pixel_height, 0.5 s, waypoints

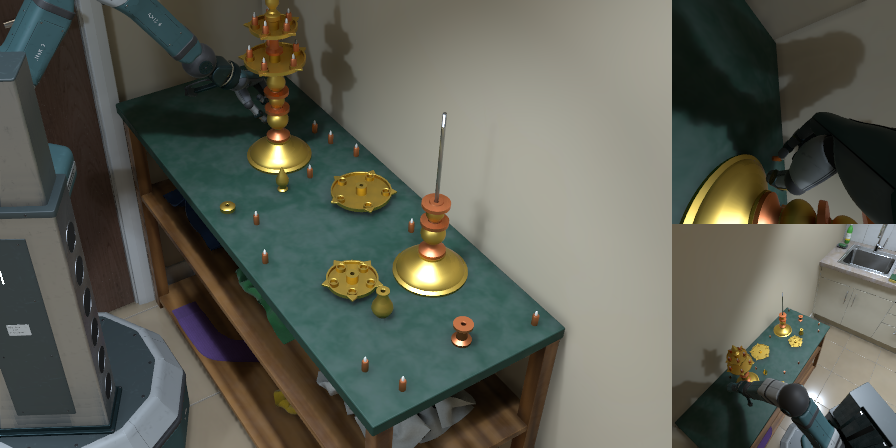R -160 1174 1791, 49 85 -20, 41 -3 91, 12, tips 15 28 124, 15 65 125, 6 43 74. Base. Camera 1253, 0 65 76, 100 0 0

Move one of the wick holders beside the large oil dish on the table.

R302117040475469463499t500500500i500500500m500500500 B500500500
